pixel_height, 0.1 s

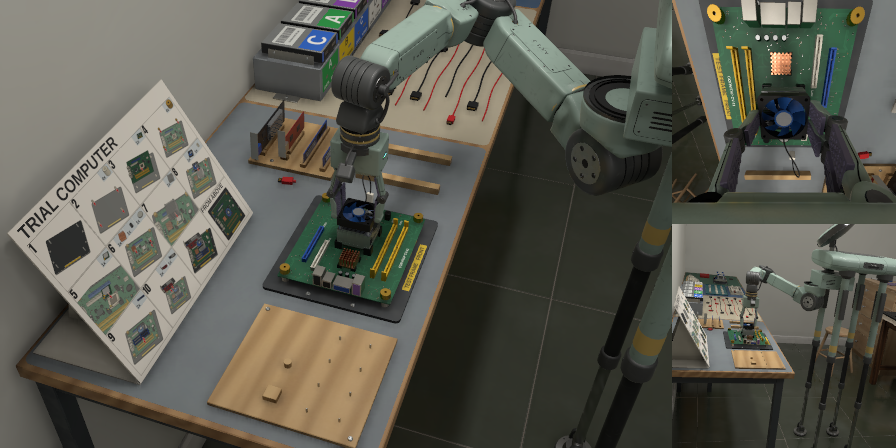R 32 847 1019, 0 100 0, -94 0 33, 59. Base. Camera 936, 0 65 76, 100 1 0

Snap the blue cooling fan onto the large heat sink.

R357213076500500500492 B500500500
